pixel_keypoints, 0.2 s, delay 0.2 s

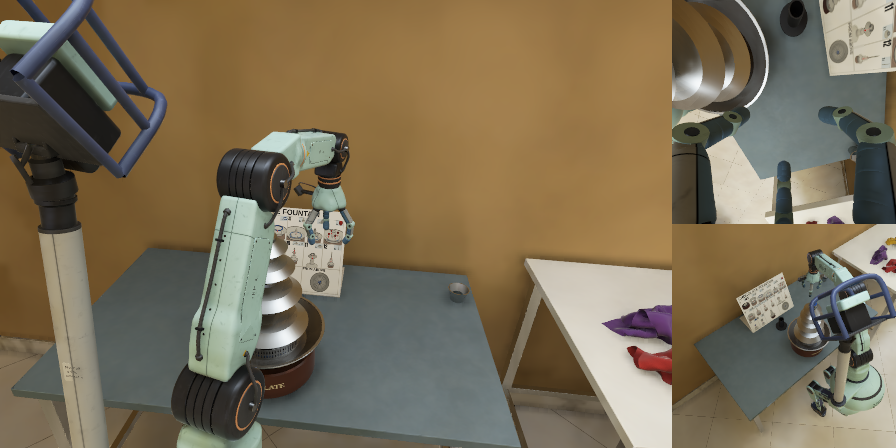R -22 30 1134, -3 88 48, 81 -26 53, 87, tips 0 -51 147, 45 26 146, -45 26 146. Base. Camera 913, 4 -88 -47

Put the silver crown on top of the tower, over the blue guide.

R491475518473542515506524518t500500500i500500500m500500500
